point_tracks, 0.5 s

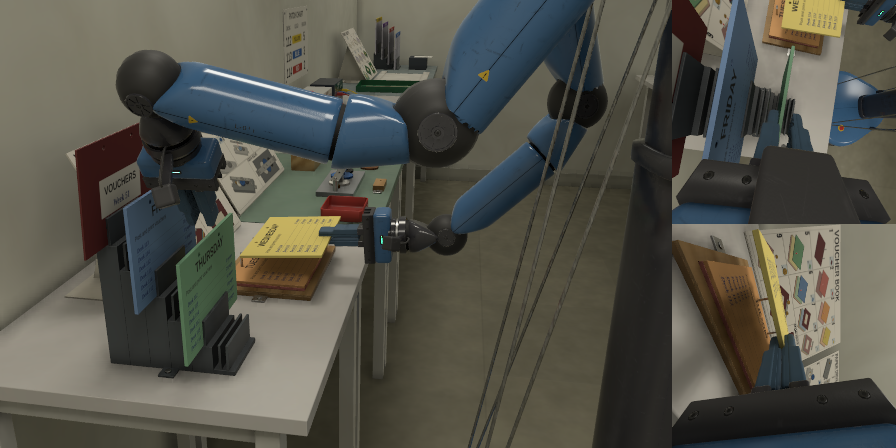R -18 21 1277, -98 1 18, -7 -94 -33, 4. L -184 -15 931, 10 63 77, 98 5 -17, 16. Base. Camera 533, 0 -94 -34
0: (389.1, 234.1, 1.255)
1: (325.8, 240.5, 1.281)
2: (324.9, 228.3, 1.273)
10: (176.1, 149.3, 0.839)
11: (213.2, 212.5, 0.928)
12: (188.5, 211.3, 0.934)
base: (0.000, 0.000, 0.000)

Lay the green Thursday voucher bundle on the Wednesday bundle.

0: (387.3, 234.5, 1.258)
1: (324.5, 240.6, 1.285)
2: (323.5, 230.5, 1.278)
10: (178.0, 154.1, 0.844)
11: (214.2, 217.0, 0.933)
12: (189.6, 215.7, 0.939)
